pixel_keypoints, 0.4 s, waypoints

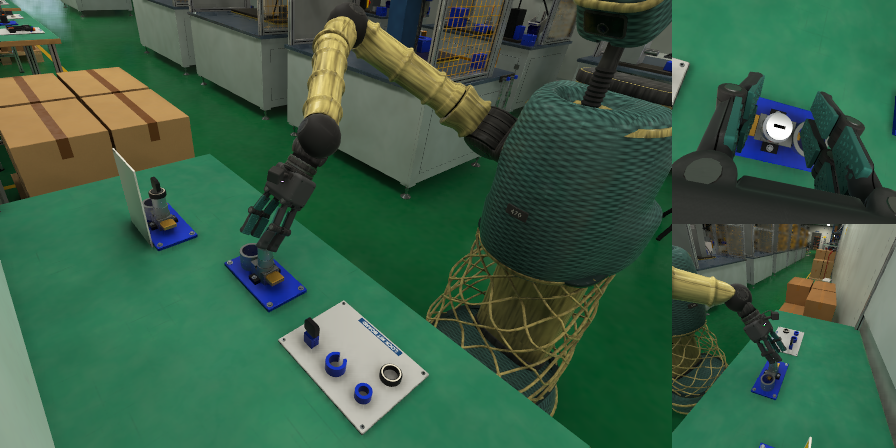R -152 22 805, -52 85 10, -66 -47 59, 49. Camera 616, 7 -82 -57

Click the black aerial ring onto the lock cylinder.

R463432481445524475421494489
